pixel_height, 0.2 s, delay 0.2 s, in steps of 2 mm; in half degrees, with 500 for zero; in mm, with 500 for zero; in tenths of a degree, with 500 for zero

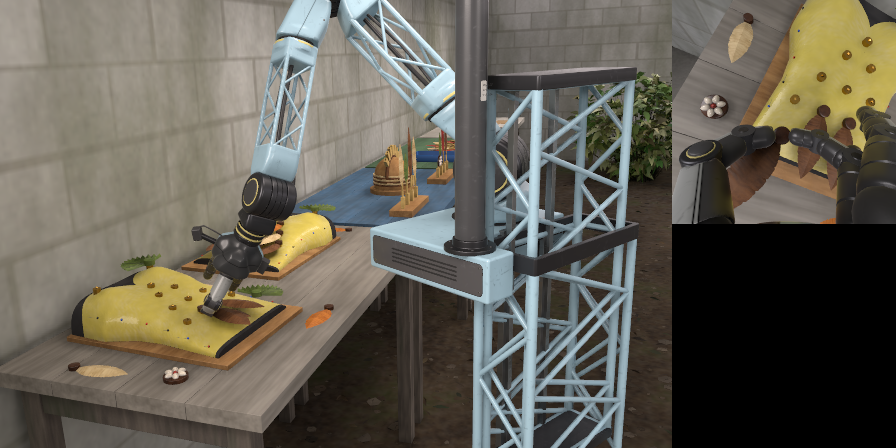R -284 491 1291, -52 84 18, 7 -17 98, 16, tips 0 -23 159, 30 101 173, 0 16 161, -30 102 173. Base. Camera 1399, -1 25 97, 100 4 0

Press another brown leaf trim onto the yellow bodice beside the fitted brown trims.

R195305448500466501485t500515491i500496502m500477486r500497502 B500500500
